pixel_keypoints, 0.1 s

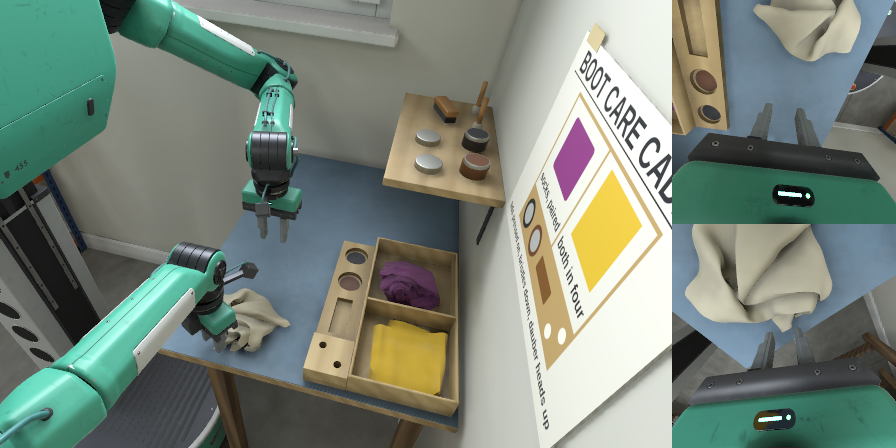R -238 226 770, -7 75 65, 76 46 -45, 28. L -135 22 858, -7 74 67, -97 -21 12, 34. Base. Camera 731, 7 -74 -66

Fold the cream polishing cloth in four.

R371618510372664509387686509 L435448500
